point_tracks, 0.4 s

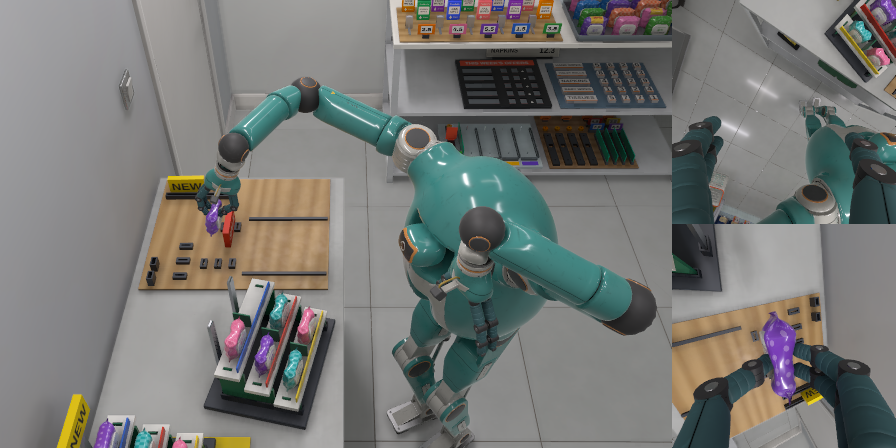R -319 -38 1774, -33 61 72, -93 -33 -15, 17, tips 0 -18 145, 12 16 146, -12 16 146. L 233 168 1241, 1 68 73, -46 -65 61, 126, tips 0 75 145, 12 -74 147, -12 -74 147. Base. Camera 1543, -1 -69 -73
0: (222.7, 178.6, 1.687)
1: (219.9, 211.0, 1.776)
2: (206.3, 206.3, 1.771)
3: (0.000, -0.018, 0.145)
4: (0.012, 0.016, 0.146)
5: (-0.012, 0.016, 0.146)
10: (471.1, 273.6, 1.154)
11: (440.2, 286.8, 1.286)
12: (485.9, 344.9, 1.197)
13: (0.000, 0.075, 0.145)
14: (0.012, -0.074, 0.147)
15: (-0.012, -0.074, 0.147)
base: (0.000, 0.000, 0.000)

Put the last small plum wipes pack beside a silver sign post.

0: (222.7, 178.3, 1.688)
1: (219.1, 210.5, 1.777)
2: (207.0, 206.3, 1.772)
3: (0.000, -0.016, 0.145)
5: (-0.012, 0.014, 0.146)
10: (470.7, 272.9, 1.154)
11: (439.9, 286.3, 1.287)
12: (485.6, 344.2, 1.197)
base: (-0.043, -0.068, 0.199)
